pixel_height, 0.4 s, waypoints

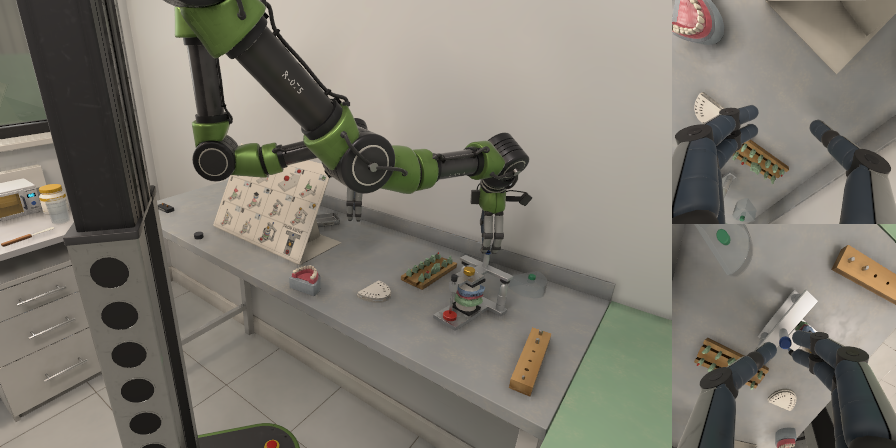R 362 474 933, 4 100 -8, -10 -8 -99, 17, tips 0 -17 146, 12 18 147, -12 16 147. L 56 478 1148, 0 100 0, 10 0 99, 56, tips 0 37 146, 12 -36 146, -12 -36 147. Base. Camera 639, 0 41 91, 100 0 0

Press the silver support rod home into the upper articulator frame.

R490245171504500505501t500500500i500500500m500500500 L354210161500500500501t500500500i500499500m500500500 B500500500
